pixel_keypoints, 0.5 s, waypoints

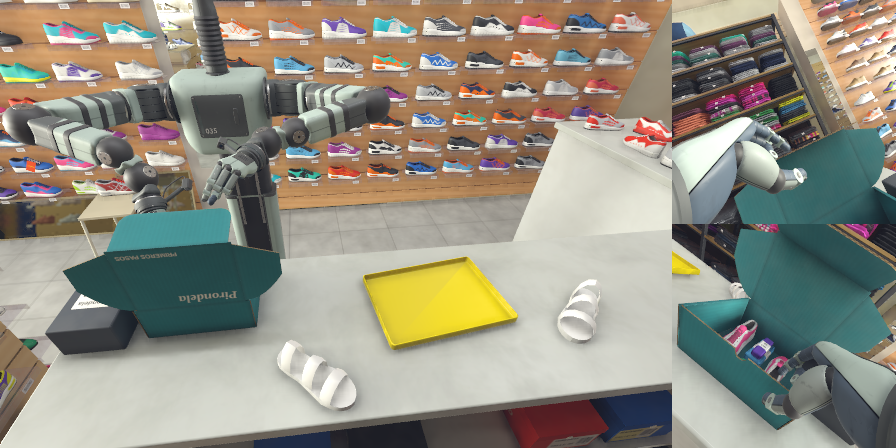R -360 74 741, 35 79 51, 16 48 -86, 17, tips 12 19 104, 13 61 105, 5 36 62, -8 34 55. L -245 -50 619, -48 86 -13, -13 8 99, 18, tips 13 -18 105, 13 -61 106, 6 -37 62, -8 -34 55. Base. Camera 586, -1 -81 -59

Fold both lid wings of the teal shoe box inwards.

R271454444319512435313523440t500500500i499500500m499500501r500500500 L475406499431469491435471504t500501500i500500500m500500500r500500500 B500500500
